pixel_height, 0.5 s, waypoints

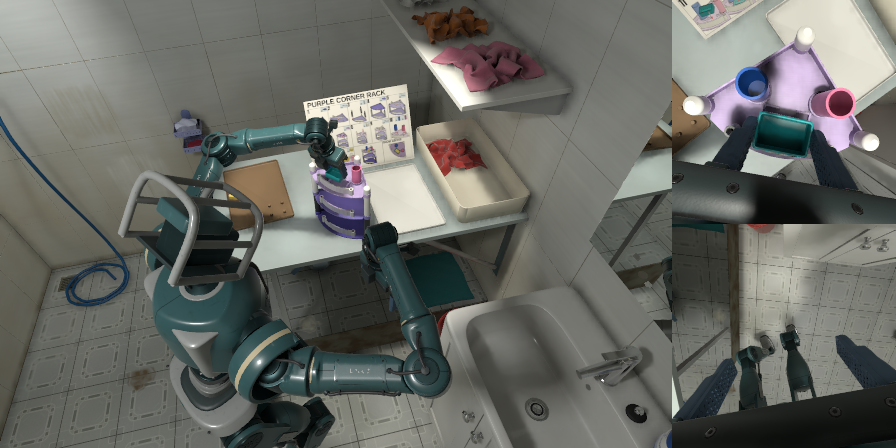R 58 938 619, 0 100 0, 51 0 -86, 110. L -54 899 1051, 20 94 28, 81 0 -58, 59. Base. Camera 1165, -4 74 67, 100 6 0

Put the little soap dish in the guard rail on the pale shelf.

R378288227 L336171261499500499490 B500500500
